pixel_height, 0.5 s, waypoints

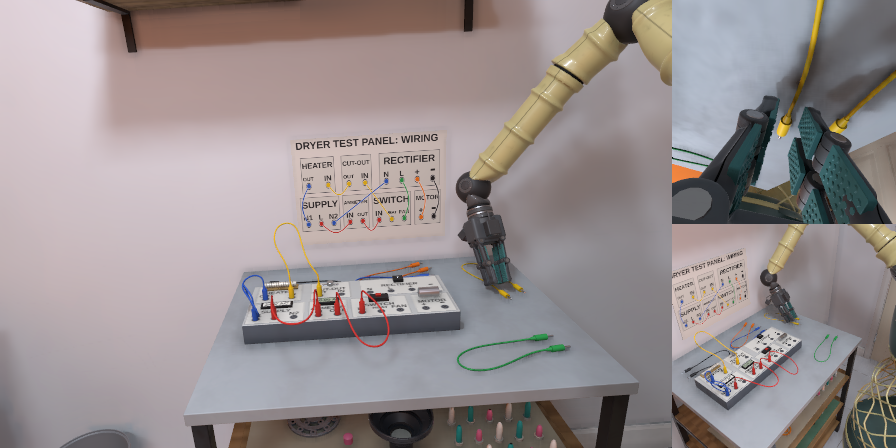R 361 461 964, 11 84 -54, 98 0 21, 21. Camera 499, -2 30 95, 100 6 0

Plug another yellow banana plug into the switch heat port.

R506266073500491500512
